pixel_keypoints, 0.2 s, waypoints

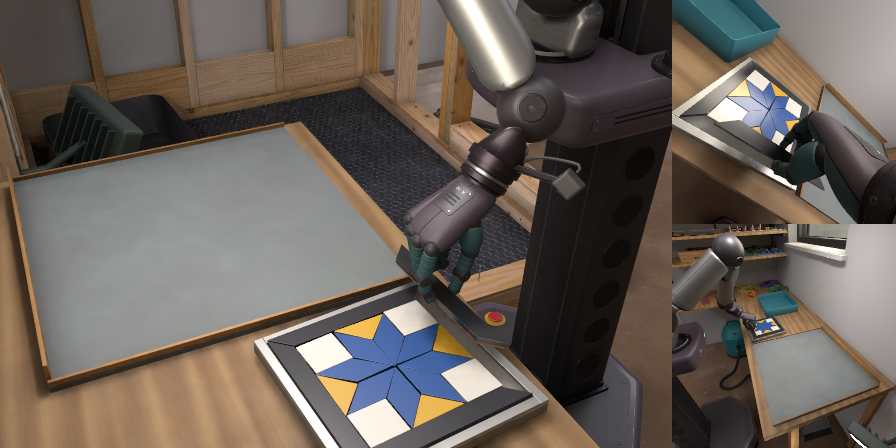R 128 79 913, 0 82 57, -88 27 -39, 10, tips 15 29 125, 15 64 125, 7 44 66, -10 42 58, -22 41 53. Base. Camera 650, 0 -83 -57

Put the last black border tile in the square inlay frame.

R644496479640617478627624483t500506498i501493498m500500501r500500500l500500500 B500500500
